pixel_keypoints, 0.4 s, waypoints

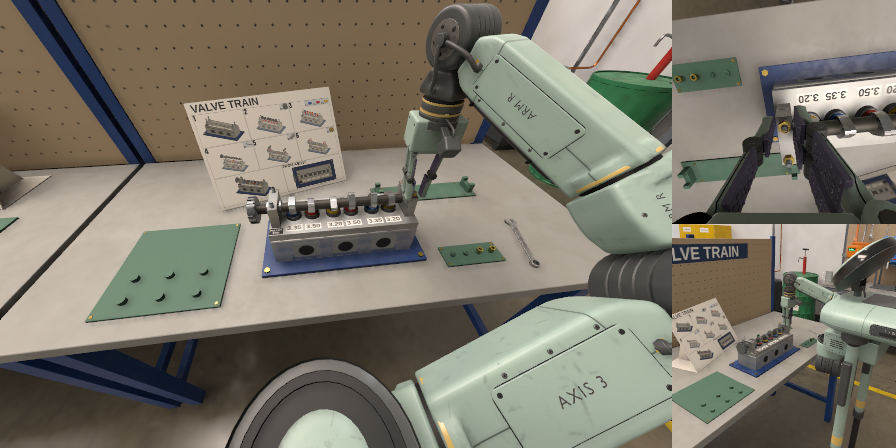R 169 -76 475, 0 71 70, -100 1 -1, 21. Base. Head -7 45. Camera 459, 0 -71 -70

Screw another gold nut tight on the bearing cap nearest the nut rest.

R596361500585445500572445500 B500500500 E500500
